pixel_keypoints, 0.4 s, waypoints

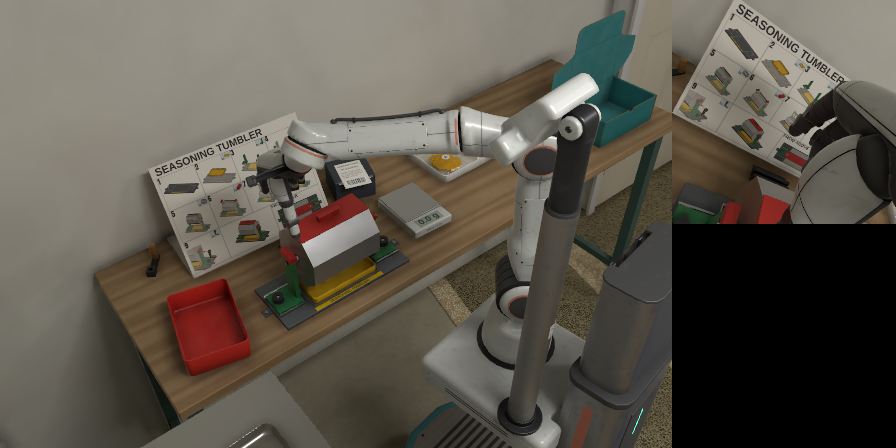R -125 -35 1487, 3 72 69, -46 -61 65, 100, tips 22 -16 175, 22 149 176, 9 62 106, -14 57 93, -31 56 84. Base. Camera 1218, -7 -75 -66

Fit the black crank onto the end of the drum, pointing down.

R437412500452498502433453499t500500500i501500500m500500500r500501499l501500500 B515577473
